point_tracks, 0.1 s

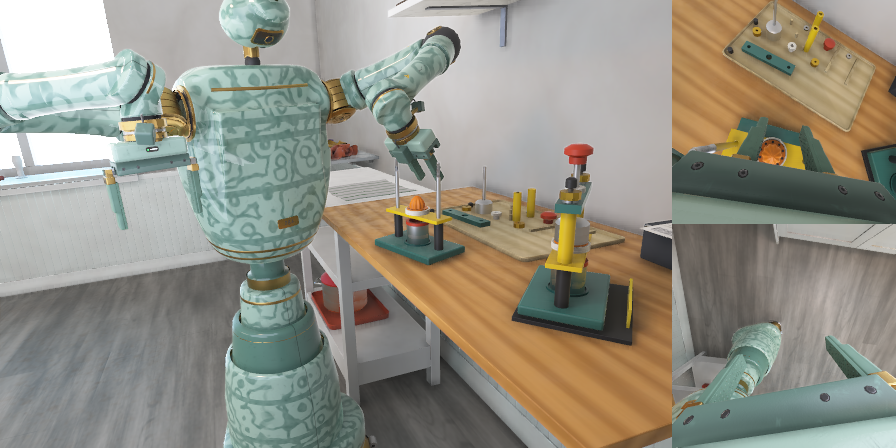R -290 -18 710, 8 96 28, -80 23 -56, 110. L 215 -113 991, 52 66 54, 60 17 -78, 45. Base. Camera 1241, -7 -96 -28
0: (145.6, 139.1, 0.677)
1: (198.6, 204.2, 0.746)
2: (118.1, 221.2, 0.674)
10: (405.5, 134.3, 0.926)
11: (439.0, 175.4, 0.966)
12: (417.6, 173.2, 1.016)
base: (0.000, 0.000, 0.000)

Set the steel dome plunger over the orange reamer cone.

0: (146.1, 138.9, 0.677)
1: (199.0, 204.1, 0.747)
2: (118.5, 220.9, 0.674)
10: (425.7, 127.5, 0.945)
11: (458.1, 168.2, 0.983)
12: (436.7, 166.0, 1.034)
